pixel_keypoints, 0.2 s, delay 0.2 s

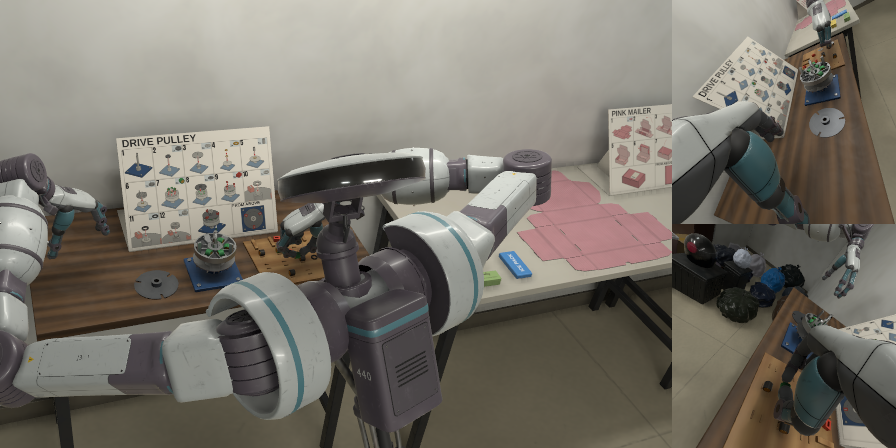R -105 82 2012, -17 78 60, -93 9 -37, 0, tips 24 42 133, 27 71 136, 9 54 84. L -613 37 1808, -14 80 58, -61 40 -69, 119, tips 22 14 152, 30 -129 154, 5 -130 155. Camera 1326, 13 -80 -59

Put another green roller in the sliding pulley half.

R430464476428517479421519478t500502499i500497499m500500500 L241460500220539502266505499t500500500i500500500m500500500
